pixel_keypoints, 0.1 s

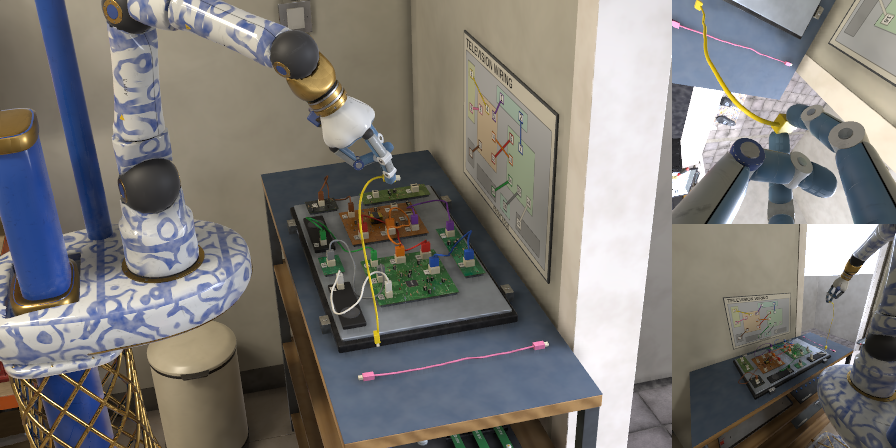R 79 -85 1534, 56 68 46, 81 -56 -17, 22, tips 0 30 107, 14 3 150, -13 2 150. Base. Camera 1053, -6 -87 -49

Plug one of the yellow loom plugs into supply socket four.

R495319490528409490542396491t500500500i488498495m512498495 B500500500
